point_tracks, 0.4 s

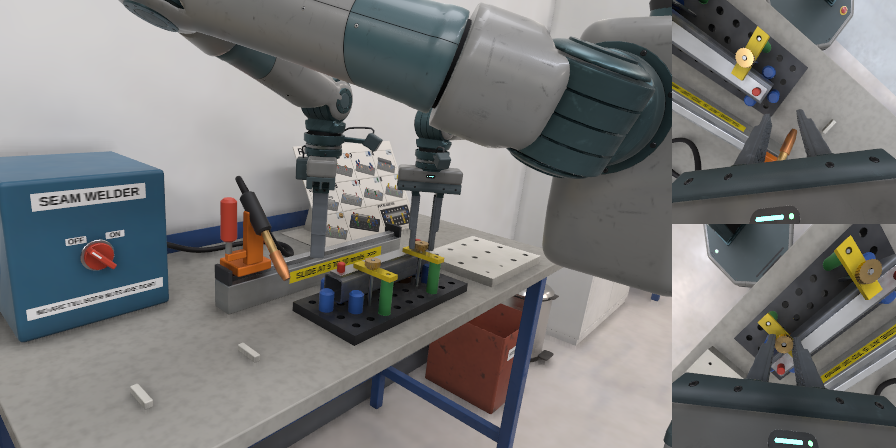R 186 42 1040, -6 96 28, -99 -9 8, 29. L -32 40 869, -6 96 28, -1 28 -96, 44. Base. Camera 444, 6 -96 -28
0: (427.0, 188.3, 1.006)
1: (431.9, 243.4, 1.038)
2: (409.2, 241.4, 1.042)
10: (320.9, 179.8, 0.835)
11: (316.4, 250.8, 0.839)
12: (317.9, 239.2, 0.900)
base: (0.000, 0.000, 0.000)

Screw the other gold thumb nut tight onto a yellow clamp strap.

0: (426.6, 189.1, 1.006)
1: (424.8, 244.2, 1.035)
2: (415.8, 242.2, 1.045)
10: (320.7, 180.0, 0.835)
11: (316.2, 251.0, 0.839)
12: (317.8, 239.4, 0.900)
